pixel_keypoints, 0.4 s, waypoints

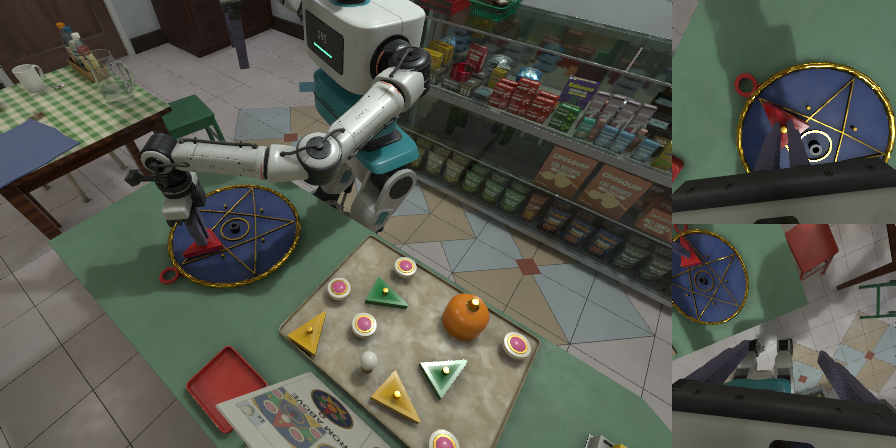R -263 -468 919, -1 64 77, -34 -72 60, 128. L -335 34 842, 0 65 76, -12 -75 65, 12. Base. Camera 731, 1 -64 -77

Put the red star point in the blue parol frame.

R393168500 L345454466362502466361511476 B500500500
